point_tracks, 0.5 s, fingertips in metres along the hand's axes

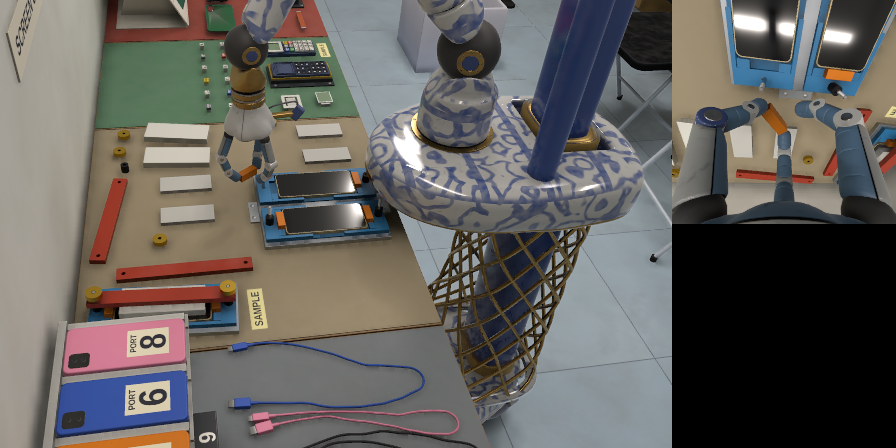R -159 -98 1324, -4 78 63, -21 61 -77, 39, tips 0 -30 146, 20 11 144, -25 15 146. Base. Camera 892, 7 -75 -66
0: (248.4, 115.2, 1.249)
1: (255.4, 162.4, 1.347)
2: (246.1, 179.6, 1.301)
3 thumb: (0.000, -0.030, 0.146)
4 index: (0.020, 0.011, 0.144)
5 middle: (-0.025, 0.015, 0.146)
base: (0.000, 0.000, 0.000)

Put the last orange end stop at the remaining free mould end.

0: (275.2, 107.5, 1.273)
1: (273.2, 155.1, 1.366)
2: (282.5, 167.0, 1.338)
3 thumb: (0.000, -0.026, 0.145)
5 middle: (-0.022, 0.010, 0.145)
